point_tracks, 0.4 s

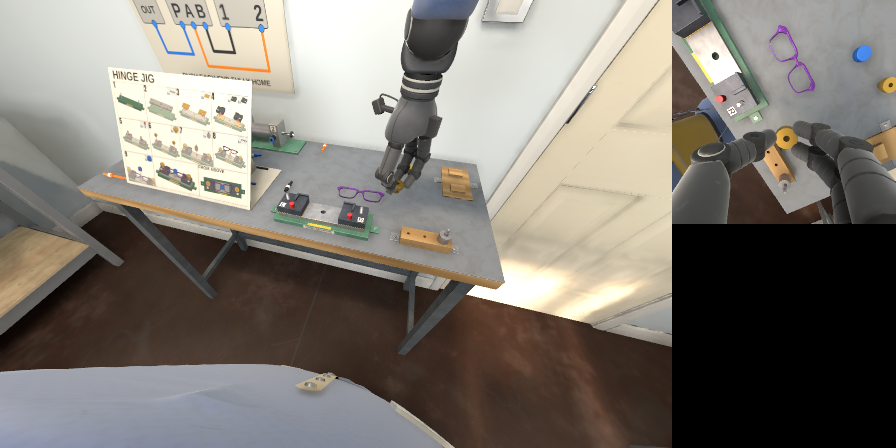R 137 -95 499, 1 66 75, 73 -52 44, 19, tips 0 -21 176, 15 20 178, -15 20 178. Base. Camera 427, 0 -66 -75
0: (409.1, 127.7, 0.409)
1: (391.1, 184.3, 0.491)
2: (401.7, 176.7, 0.508)
3: (0.000, -0.021, 0.176)
4: (0.015, 0.020, 0.178)
5: (-0.015, 0.020, 0.178)
base: (0.000, 0.000, 0.000)

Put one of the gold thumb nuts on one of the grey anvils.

0: (370.7, 138.4, 0.395)
1: (362.4, 193.9, 0.478)
2: (367.1, 187.4, 0.492)
3: (0.000, -0.011, 0.172)
4: (0.015, 0.012, 0.175)
5: (-0.015, 0.012, 0.175)
base: (0.000, 0.000, -0.001)
